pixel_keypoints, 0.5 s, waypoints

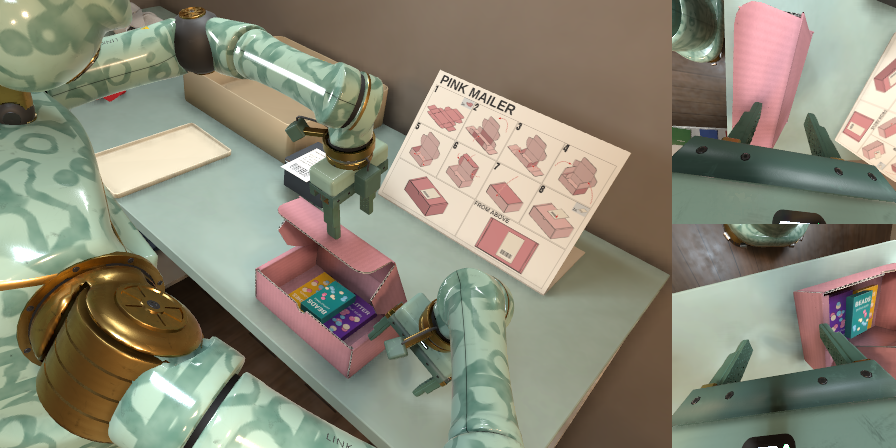R 95 205 841, -36 52 77, -63 -75 21, 94. L 22 -10 840, 3 69 73, 71 -53 47, 60. Base. Camera 733, 10 -78 -62

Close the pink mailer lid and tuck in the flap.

R597661510585752505536668508 L492479541512539536474583534 B500500500
